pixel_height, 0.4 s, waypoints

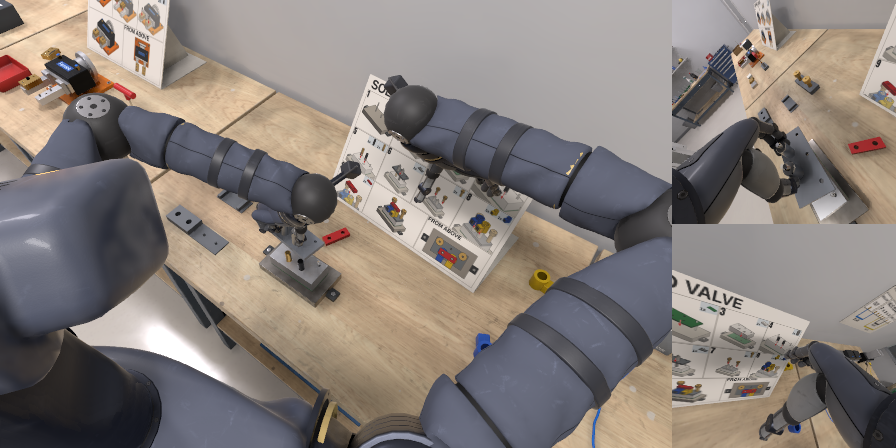R 185 547 491, 0 100 0, 96 0 28, 96, tips 15 -12 123, 21 106 124, 4 106 125, -13 107 122, -28 104 102. L -110 660 488, -1 100 0, 70 0 -71, 42, tips 15 -17 124, 24 -77 125, 6 -70 124, -10 -42 56, -22 -41 51. Base. Camera 799, -2 79 61, 100 3 0

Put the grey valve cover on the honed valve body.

R451188252 L290245118500485500485t501484497i498514498m501503500r500499499l500499500 B500500500
